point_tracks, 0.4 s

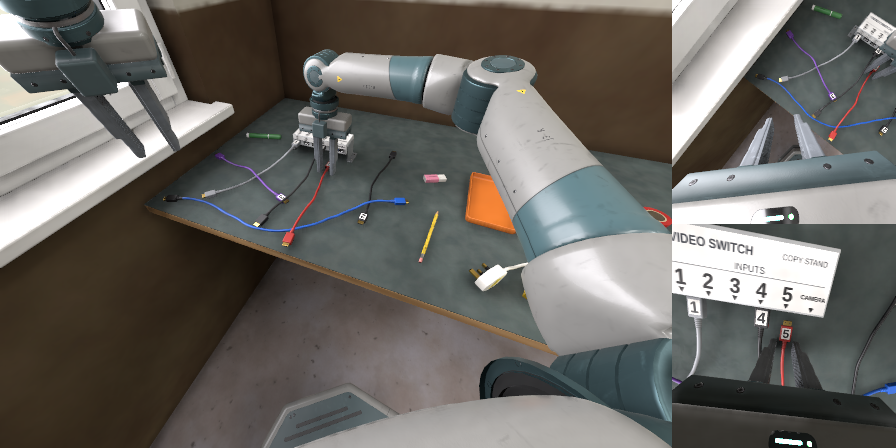R -28 -165 738, 0 67 74, 93 27 -24, 29. L -283 -125 386, -15 40 90, 91 -30 28, 38. Camera 1252, 0 -67 -74
0: (324.4, 129.7, 0.649)
1: (318.0, 166.1, 0.744)
2: (333.1, 169.6, 0.732)
10: (99.5, 68.9, 0.278)
11: (174.6, 139.0, 0.394)
12: (133.2, 146.7, 0.378)

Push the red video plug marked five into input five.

0: (324.5, 129.8, 0.649)
1: (322.6, 167.2, 0.740)
2: (328.8, 168.6, 0.736)
10: (99.3, 68.9, 0.278)
11: (174.6, 139.0, 0.395)
12: (132.9, 146.8, 0.378)
